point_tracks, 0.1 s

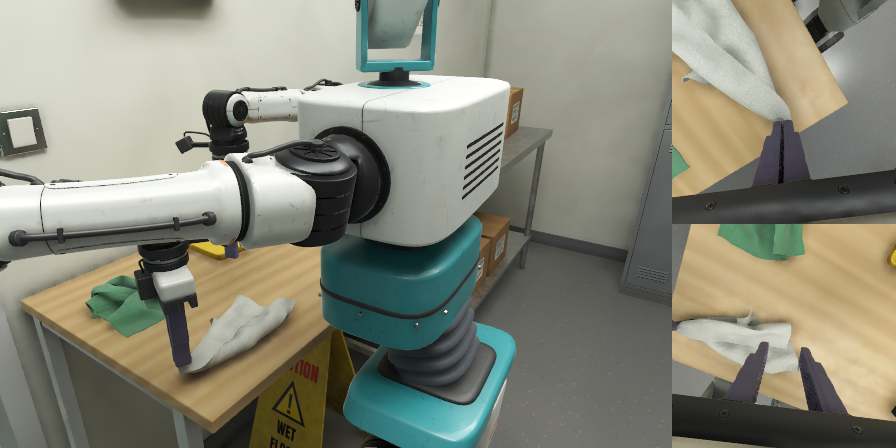R -187 41 919, 1 92 39, 32 -37 87, 42. L -245 209 760, 1 92 39, 50 33 -80, 2. Base. Camera 536, -1 -92 -38
0: (232.1, 185.0, 0.872)
1: (229.4, 251.4, 0.892)
2: (245.6, 238.1, 0.946)
10: (170.1, 288.8, 0.714)
11: (182.4, 358.4, 0.752)
12: (179.0, 350.8, 0.769)
base: (0.000, 0.000, 0.000)

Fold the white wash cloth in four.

0: (233.9, 188.5, 0.876)
1: (233.2, 254.9, 0.894)
2: (245.2, 241.0, 0.950)
10: (170.1, 288.9, 0.714)
11: (182.2, 358.1, 0.752)
12: (179.2, 351.1, 0.768)
